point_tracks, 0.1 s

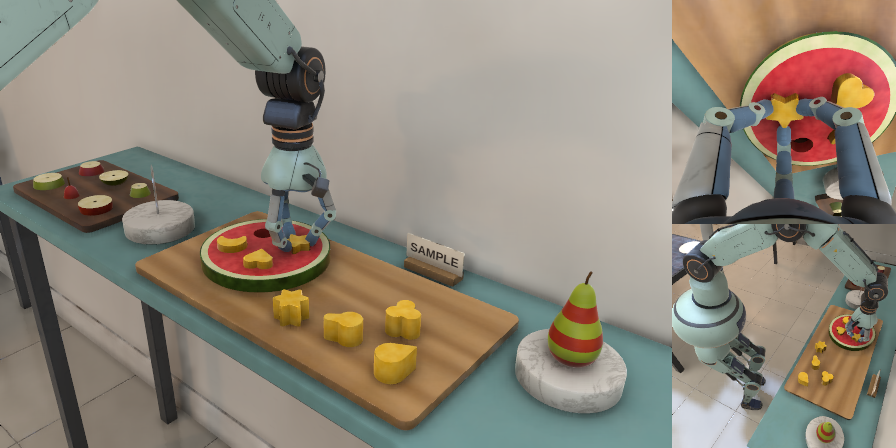R -62 20 961, 0 90 44, -100 -2 4, 29, tips 0 -22 146, 20 12 146, -20 11 146. Base. Camera 489, 0 -90 -44
0: (292.6, 162.3, 0.908)
1: (310.9, 236.2, 0.960)
2: (278.9, 235.5, 0.962)
3: (0.000, -0.022, 0.146)
4: (0.020, 0.012, 0.146)
5: (-0.020, 0.011, 0.146)
base: (0.000, 0.000, 0.000)

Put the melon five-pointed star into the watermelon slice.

0: (292.5, 162.6, 0.908)
1: (306.0, 236.2, 0.960)
2: (283.7, 235.8, 0.961)
3: (0.000, -0.016, 0.144)
4: (0.014, 0.008, 0.143)
5: (-0.013, 0.007, 0.143)
